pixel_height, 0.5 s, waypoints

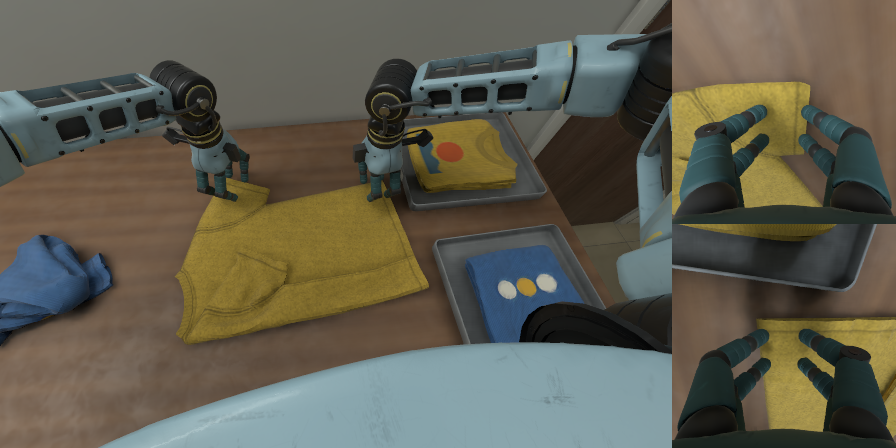R 83 506 381, 1 100 -1, 25 -1 -97, 30, tips 19 -23 131, 19 23 131, -19 23 131, -19 -23 131. L -219 505 383, 0 100 1, 30 -1 95, 35, tips 19 26 131, 19 -25 131, -19 -25 131, -19 25 131. Base. Head -14 60. Camera 542, 0 87 50, 100 0 0

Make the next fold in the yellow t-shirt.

R373189015501500500499t500500500i500500500m500501499r500499499 L233189016499499500501t500501500i500500500m500500500r500500499 B500500500 E499500
